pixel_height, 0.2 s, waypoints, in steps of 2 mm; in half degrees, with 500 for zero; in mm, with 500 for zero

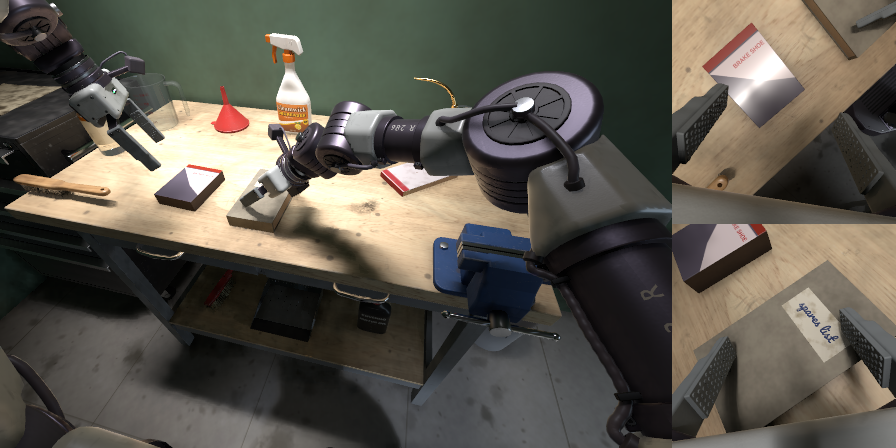R -161 406 520, -60 67 43, 58 0 81, 104. L -367 304 516, 32 94 11, 34 0 -94, 104. Camera 1357, 0 71 71, 100 0 0

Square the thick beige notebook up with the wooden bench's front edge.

R274175490498500500500 L153147527500499500500
